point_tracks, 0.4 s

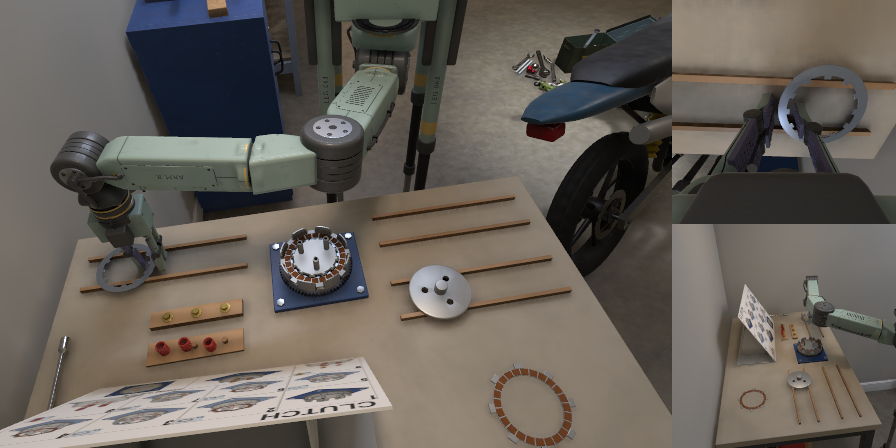R -357 67 791, 4 64 77, -98 17 -10, 26. Base. Camera 661, -4 -64 -77
0: (121.4, 217.4, 0.698)
1: (161.0, 255.8, 0.793)
2: (136.2, 260.3, 0.788)
base: (0.000, 0.000, 0.000)

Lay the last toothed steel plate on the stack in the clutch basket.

0: (121.2, 217.0, 0.698)
1: (156.3, 256.3, 0.791)
2: (140.6, 259.1, 0.788)
